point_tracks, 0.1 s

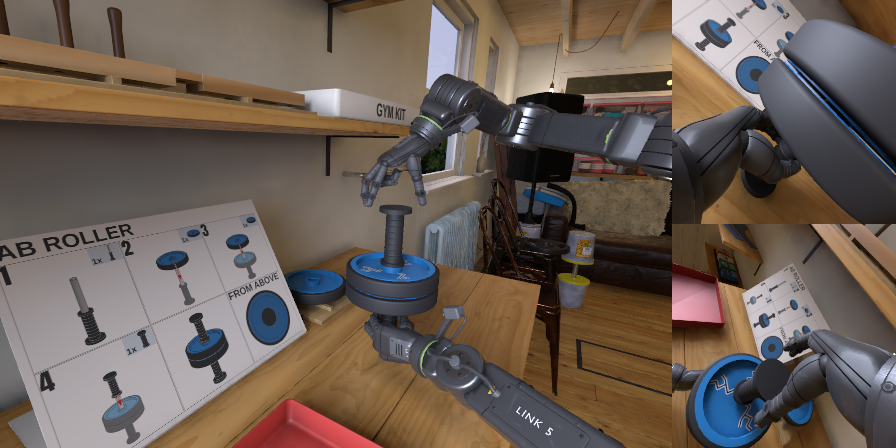R 105 -41 611, -2 97 23, -99 1 -14, 81, tips 13 -11 103, 20 89 104, 5 90 105, -8 33 56, -18 33 50. L 101 180 662, 8 -14 99, 100 -3 -9, 25, tips 13 -20 104, 20 -57 106, 7 -58 105, -8 -33 49, -18 -34 44. Base. Camera 1208, 2 -97 -23
0: (398.8, 129.6, 0.584)
1: (421.6, 199.7, 0.618)
2: (366.6, 199.7, 0.604)
3: (0.013, -0.011, 0.103)
4: (0.020, 0.089, 0.104)
5: (0.005, 0.090, 0.105)
6: (-0.008, 0.033, 0.056)
7: (-0.018, 0.033, 0.050)
10: (393.1, 347.6, 0.544)
11: (399.6, 316.8, 0.660)
12: (376.0, 316.9, 0.664)
13: (0.013, -0.020, 0.104)
14: (0.020, -0.057, 0.106)
15: (0.007, -0.058, 0.105)
16: (-0.008, -0.033, 0.049)
17: (-0.018, -0.034, 0.044)
base: (0.000, 0.000, 0.000)

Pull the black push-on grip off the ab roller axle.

0: (398.3, 131.6, 0.585)
1: (420.6, 201.5, 0.619)
2: (366.8, 201.5, 0.605)
3: (0.013, -0.005, 0.104)
4: (0.020, 0.081, 0.105)
5: (0.005, 0.084, 0.105)
6: (-0.008, 0.033, 0.055)
7: (-0.018, 0.032, 0.051)
10: (393.1, 349.1, 0.544)
11: (395.6, 318.1, 0.661)
12: (379.9, 318.3, 0.663)
13: (0.016, -0.051, 0.091)
14: (0.017, -0.038, 0.099)
15: (0.004, -0.043, 0.098)
16: (-0.008, -0.034, 0.048)
